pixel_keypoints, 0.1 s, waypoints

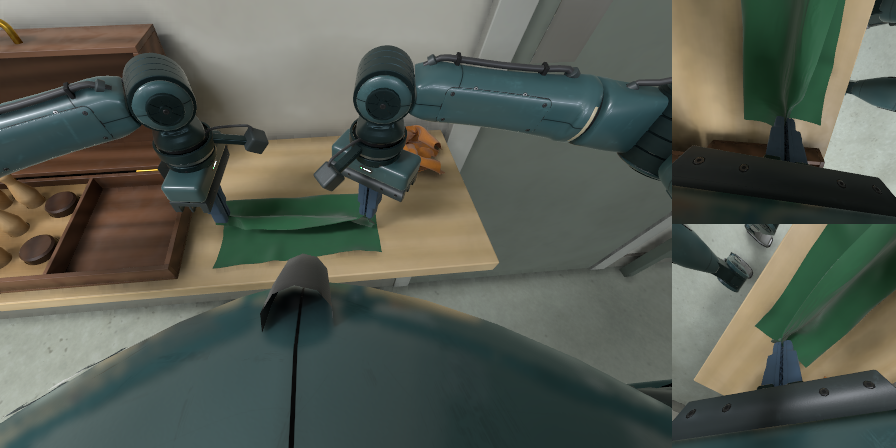R 52 -26 498, 1 58 82, -84 -44 32, 2. L -185 -18 496, 0 58 82, -3 82 -58, 2. Base. Head -5 55. Camera 1306, 0 -57 -82

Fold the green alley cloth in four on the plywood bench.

R540408505539495502525484505 L356417501385502507388488500 B500500500 E500499
